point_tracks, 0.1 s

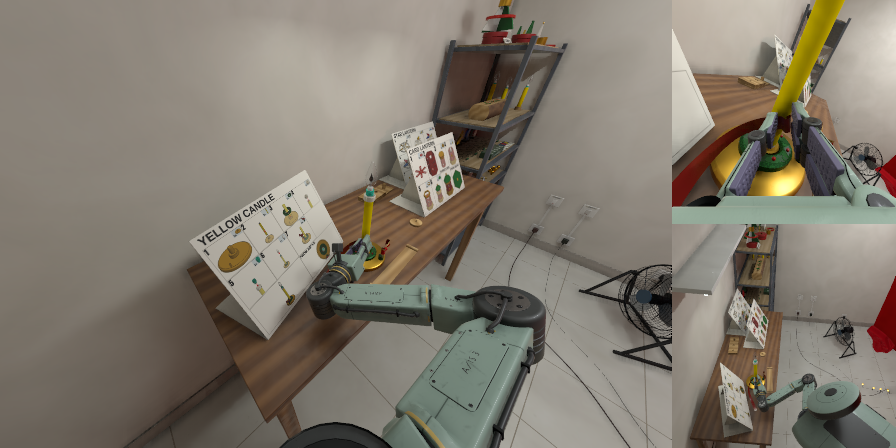R 87 63 724, 49 -50 72, 81 -4 -58, 19. Base. Camera 1343, 0 -81 -59
0: (345.2, 266.0, 0.638)
1: (356.8, 242.3, 0.735)
2: (367.5, 242.4, 0.713)
base: (0.000, 0.000, 0.000)

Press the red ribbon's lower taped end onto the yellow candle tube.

0: (344.8, 265.5, 0.640)
1: (356.4, 241.9, 0.737)
2: (367.2, 242.0, 0.714)
